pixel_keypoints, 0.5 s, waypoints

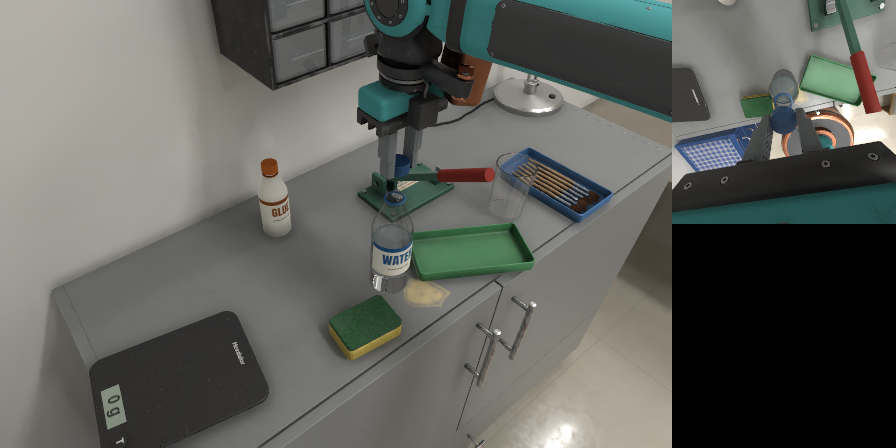R 85 -83 685, 2 73 68, 81 -41 42, 30. Camera 654, -2 -73 -68

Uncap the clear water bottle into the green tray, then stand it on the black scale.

R697282500660404513675405484
